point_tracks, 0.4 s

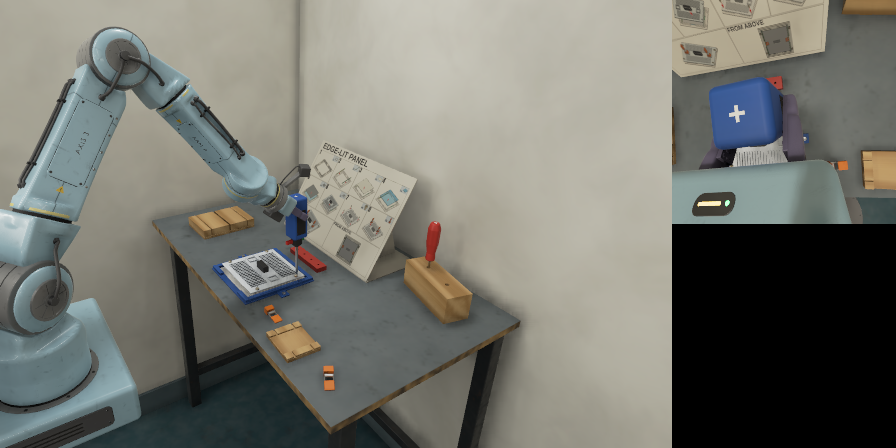R -83 -21 1154, 57 39 72, 63 36 -69, 41. Base. Camera 1481, 4 -90 -43
0: (267.2, 192.8, 1.068)
1: (293.4, 210.0, 1.175)
2: (308.1, 218.9, 1.133)
base: (0.000, 0.000, 0.000)

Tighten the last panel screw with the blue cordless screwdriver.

0: (267.8, 191.2, 1.066)
1: (294.0, 209.3, 1.172)
2: (306.8, 216.9, 1.137)
